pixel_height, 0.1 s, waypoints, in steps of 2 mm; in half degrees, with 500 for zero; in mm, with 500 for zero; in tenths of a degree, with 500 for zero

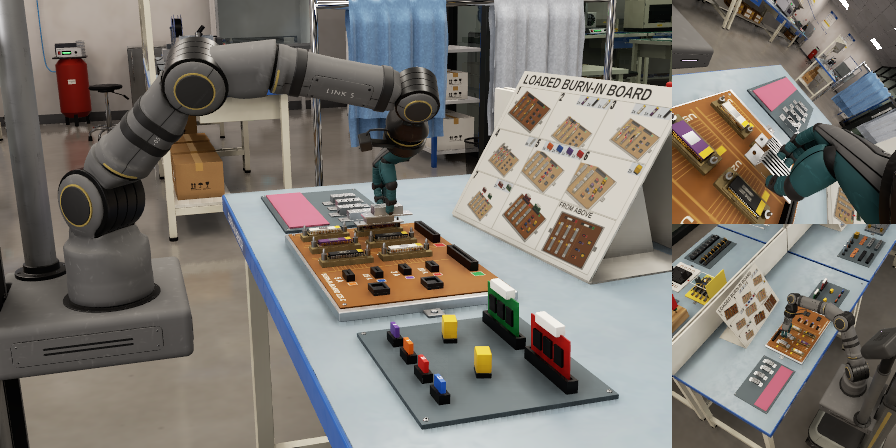R 74 309 1243, 0 100 1, -25 0 97, 18, tips 13 25 104, 18 55 105, 4 55 105. Base. Camera 1185, -1 26 96, 100 3 0

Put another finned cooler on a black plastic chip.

R390214433500501501486t502519493i499489496m501493498 B501500500
